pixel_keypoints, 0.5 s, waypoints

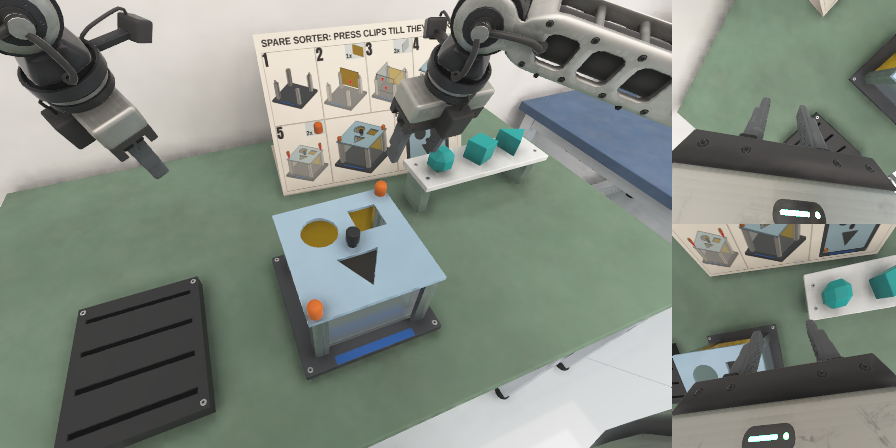R 120 -116 489, -12 41 90, 92 -29 26, 60. L -254 -88 429, -2 38 93, 73 64 -24, 38. Base. Head -14 48. Camera 465, 0 -67 -74

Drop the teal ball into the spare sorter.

R649277661593374624630357624 L248298500 B500500500
